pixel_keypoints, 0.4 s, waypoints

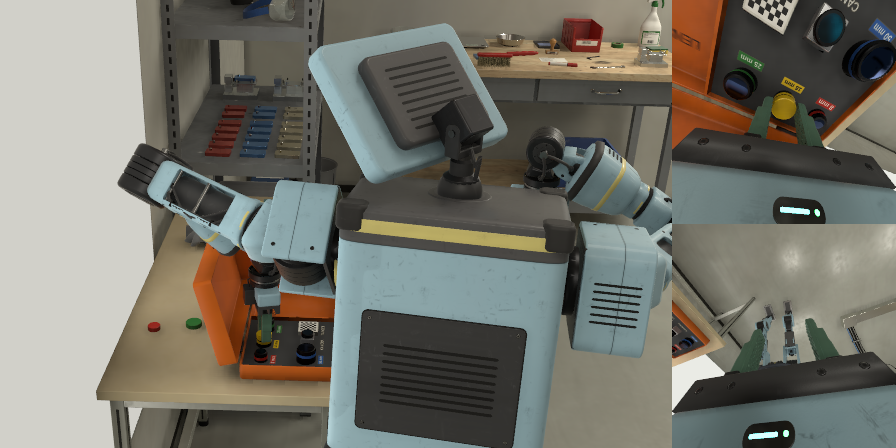R 395 44 1748, -3 91 41, 98 10 -16, 58. L -155 232 1881, -4 91 41, 24 41 -88, 32. Base. Camera 1052, 3 -91 -41

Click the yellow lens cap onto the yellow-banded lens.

R701449500 L428589502430671503426654500 B501500500
